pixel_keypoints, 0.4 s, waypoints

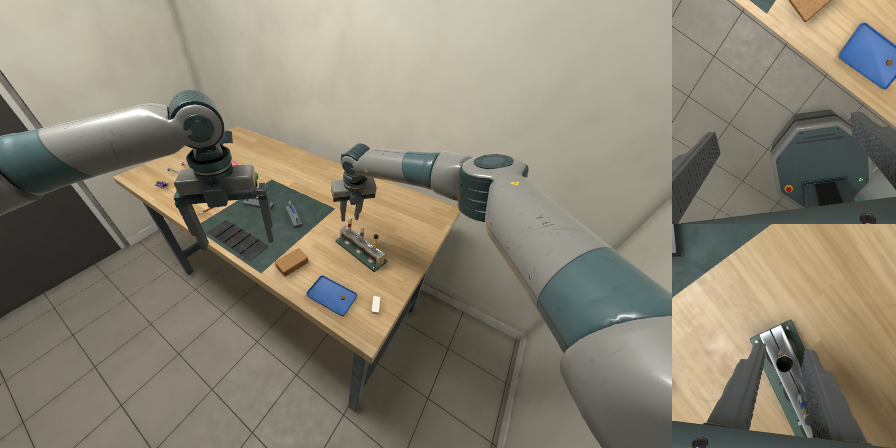R 47 -27 935, -4 55 84, 99 -11 12, 36. L -213 32 588, 0 74 67, 99 -11 12, 128. Camera 740, 0 -74 -67

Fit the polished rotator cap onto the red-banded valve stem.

R517435455 L386453499436515499366527499
